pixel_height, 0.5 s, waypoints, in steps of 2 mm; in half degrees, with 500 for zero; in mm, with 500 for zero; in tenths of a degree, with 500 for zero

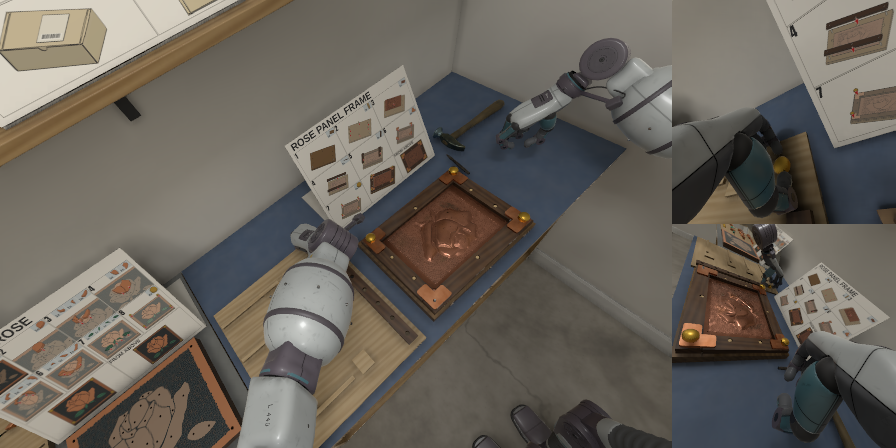R 397 703 642, 0 100 0, -100 0 1, 11, tips 24 36 133, 26 81 135, 8 54 93. L -193 799 407, -3 100 3, 81 4 -58, 18, tips 24 -32 133, 25 -86 135, 9 -54 93. Base. Camera 1607, -14 84 53, 99 16 0

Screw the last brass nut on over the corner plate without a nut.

R517145452500500500501t500500500i500500500m500500500 L315253403501500501493t500495499i500507498m500500497 B500500500
